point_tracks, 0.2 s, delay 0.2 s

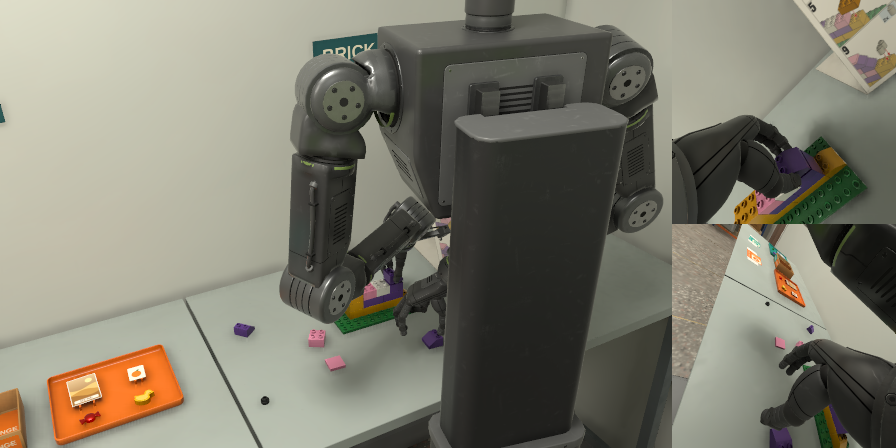R 160 195 1188, 3 89 46, -99 -4 13, 54, tips 12 6 105, 20 73 106, 5 73 105, -9 34 55, -18 33 50. L 121 106 1380, 2 89 46, 40 41 -82, 26, tips 12 -19 104, 19 -57 105, 4 -57 105, -8 -36 47, -18 -35 43. Base. Camera 817, -3 -89 -46
0: (423.6, 273.0, 1.132)
1: (441.6, 329.1, 1.183)
2: (401.2, 326.7, 1.193)
3: (0.012, 0.006, 0.105)
4: (0.020, 0.073, 0.106)
5: (0.005, 0.073, 0.105)
6: (-0.009, 0.034, 0.055)
7: (-0.018, 0.033, 0.050)
10: (392.2, 222.6, 1.325)
11: (396.0, 277.1, 1.361)
12: (386.0, 267.1, 1.398)
13: (0.012, -0.019, 0.104)
14: (0.019, -0.057, 0.105)
15: (0.004, -0.057, 0.105)
16: (-0.008, -0.036, 0.047)
17: (-0.018, -0.035, 0.043)
base: (0.000, 0.000, 0.000)

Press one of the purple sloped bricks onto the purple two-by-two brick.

0: (423.6, 273.0, 1.132)
1: (441.5, 329.1, 1.183)
2: (401.1, 326.6, 1.193)
10: (392.3, 227.4, 1.327)
11: (394.5, 280.1, 1.369)
12: (387.7, 273.2, 1.394)
13: (0.014, -0.050, 0.092)
14: (0.018, -0.042, 0.100)
15: (0.004, -0.042, 0.099)
16: (-0.008, -0.035, 0.048)
